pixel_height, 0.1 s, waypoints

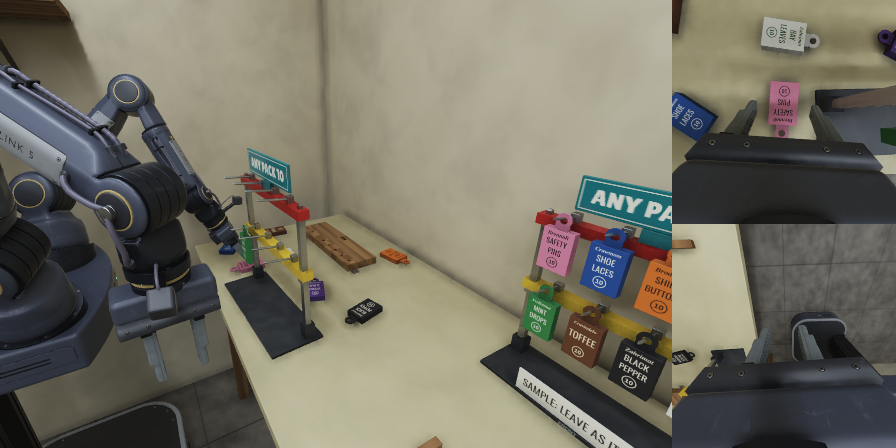R -208 335 354, 0 100 0, -84 0 -54, 40. L -303 496 994, 45 87 22, 44 0 -90, 76. Base. Camera 559, -1 38 92, 100 2 0

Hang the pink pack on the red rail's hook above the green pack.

R181360224 L244256043501500499500 B500500500
